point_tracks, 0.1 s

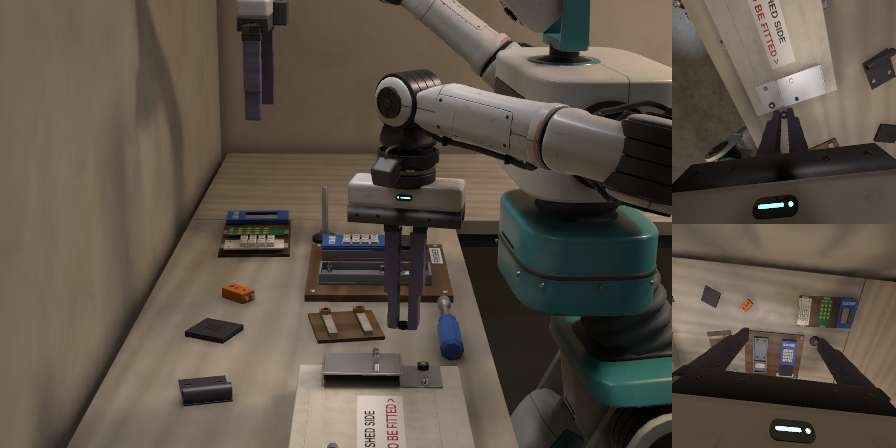R -117 -186 1664, 0 96 28, 7 -28 96, 128. L 80 109 1263, -1 96 29, -98 -7 20, 12. Base. Camera 560, 0 -96 -28
0: (257.7, 24.9, 1.630)
1: (252.3, 111.9, 1.594)
2: (265.7, 95.2, 1.735)
10: (405.4, 217.8, 1.228)
11: (389.3, 314.5, 1.266)
12: (416.2, 316.7, 1.260)
base: (0.000, 0.000, 0.000)

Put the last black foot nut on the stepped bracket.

0: (257.8, 24.7, 1.630)
1: (252.2, 111.8, 1.593)
2: (265.7, 95.0, 1.735)
10: (420.8, 227.6, 1.198)
11: (409.8, 328.4, 1.230)
12: (427.3, 327.6, 1.232)
